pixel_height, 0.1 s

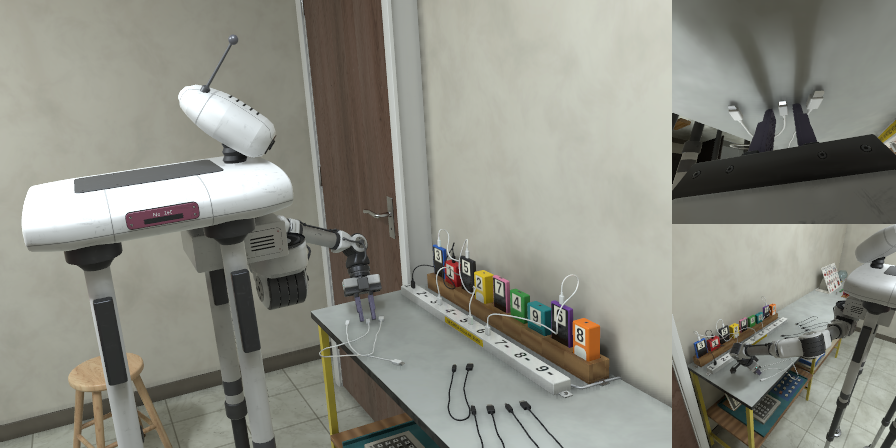R 18 804 1920, 9 87 -49, 99 -1 15, 25. Base. Camera 822, -2 26 97, 100 10 0

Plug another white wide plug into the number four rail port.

R366311031 B500500500
